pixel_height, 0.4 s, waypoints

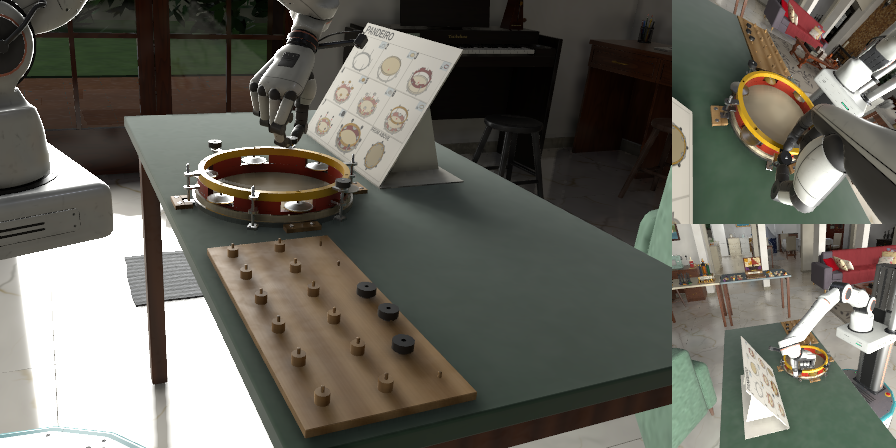R -70 371 1302, -1 100 1, -37 1 -93, 15, tips 22 41 154, 25 91 156, 9 64 89, -15 61 79, -31 59 73. Base. Camera 426, 2 38 92, 100 -6 0

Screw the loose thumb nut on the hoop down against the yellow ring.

R289144056498436498499t502500500i500500500m500498515r501495510l500497508 B500500500
